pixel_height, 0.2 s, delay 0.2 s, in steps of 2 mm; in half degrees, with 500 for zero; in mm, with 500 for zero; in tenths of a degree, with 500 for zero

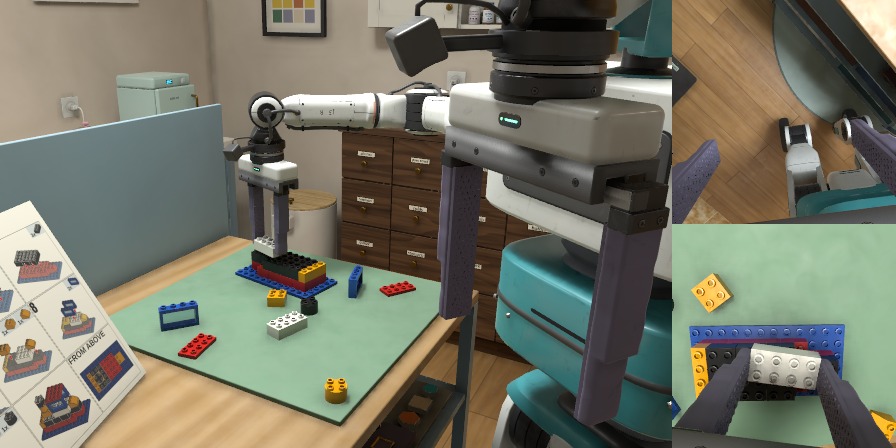R -130 423 1111, -1 100 0, -68 -1 74, 62. L 122 209 359, 0 100 0, -42 0 91, 128. Base. Camera 1354, 0 33 94, 100 0 0

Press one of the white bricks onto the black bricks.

R272243463500482500490 L515342572 B500500500
